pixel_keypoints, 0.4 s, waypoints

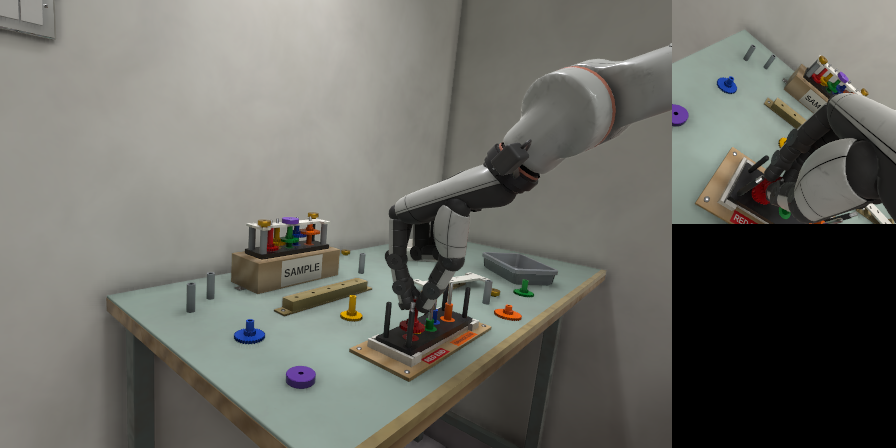R 111 98 555, -11 96 25, -72 -24 65, 0, tips 22 55 177, 34 75 178, 9 77 178, -14 58 86, -31 57 78. Base. Camera 1065, 7 -98 -17

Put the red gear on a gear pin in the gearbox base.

R593490503t499504499i500499500m500497499r500500500l501500501 B500500500
